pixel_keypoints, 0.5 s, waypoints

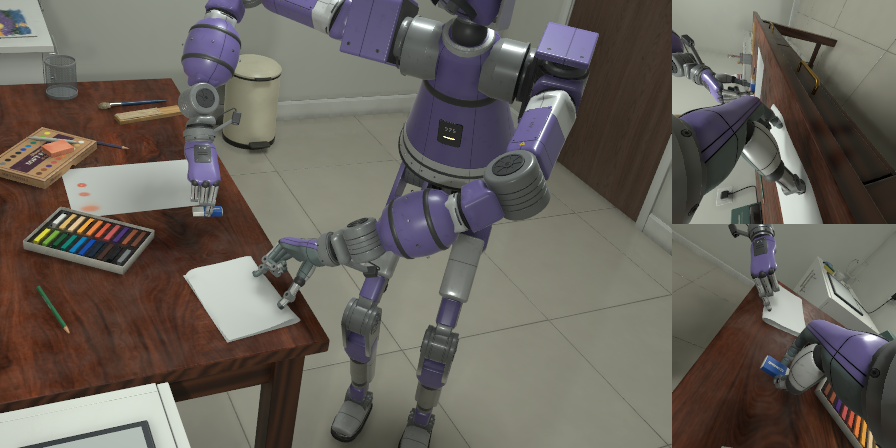R -272 -35 1648, -13 83 53, 24 55 -80, 7, tips 15 32 124, 15 64 125, 7 45 63, -10 43 56. L -129 120 1519, -70 71 4, 50 53 -69, 64, tips 16 8 123, 15 -97 126, 6 -44 74, -10 -40 66. Camera 941, 13 -84 -53

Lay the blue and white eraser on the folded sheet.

R374399500370470498372478502t501514496i502486496m500500500r500499500 L476526500444613499423572502t502500499i501497499m500501500r500500500
